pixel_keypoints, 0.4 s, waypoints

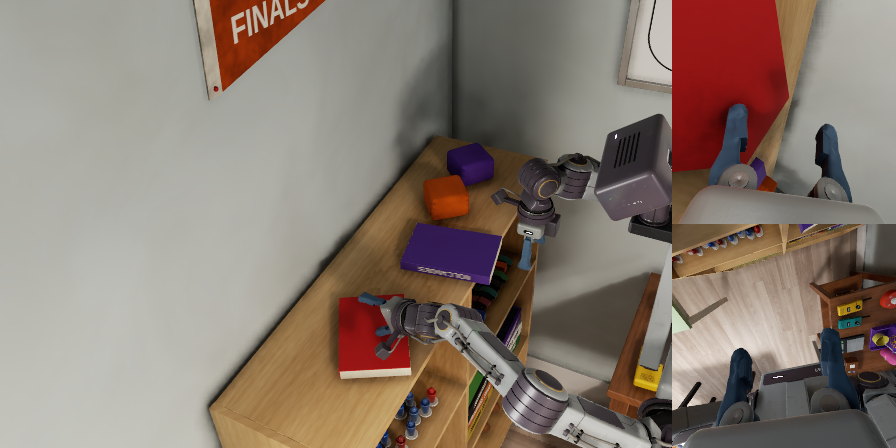R 393 54 1441, 10 77 63, 51 -59 63, 72. L 80 191 1518, -60 3 80, -43 -85 -29, 72. Base. Camera 1189, -10 -77 -63

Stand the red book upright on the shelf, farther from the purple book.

R698468500 L590649492540613491559670493 B500500500
